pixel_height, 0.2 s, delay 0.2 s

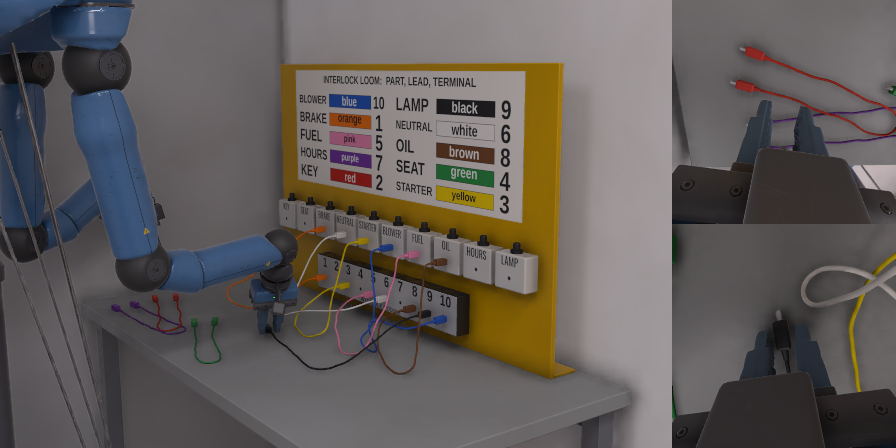R -157 578 1905, -16 88 44, 94 0 34, 24. L -444 460 2130, 23 97 10, 41 0 -91, 24. Base. Camera 596, 0 18 98, 100 2 0

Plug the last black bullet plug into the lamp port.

R268324017500500500476 L155252135 B500500500
